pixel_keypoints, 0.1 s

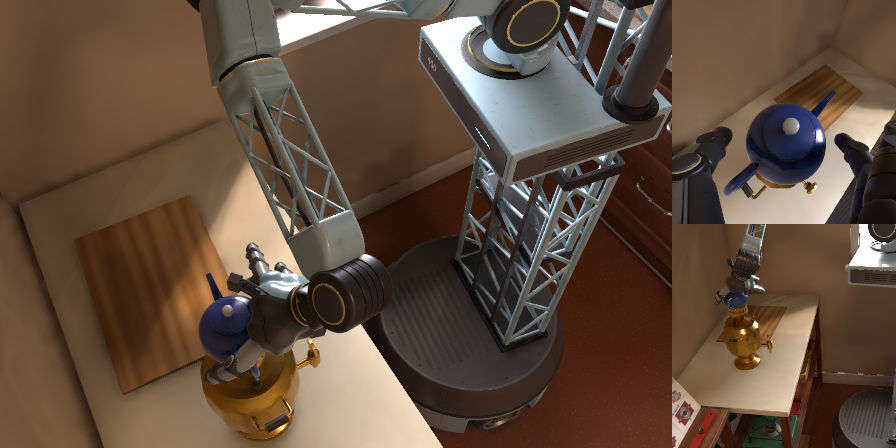R -157 161 1029, -63 27 73, 28 -80 54, 139, tips 0 -82 176, 30 125 157, 0 80 178, -30 124 157. Camera 2077, -4 -59 -81

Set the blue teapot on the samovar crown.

R451610478386706476425562484t500493501i500500499m500510500r500500500
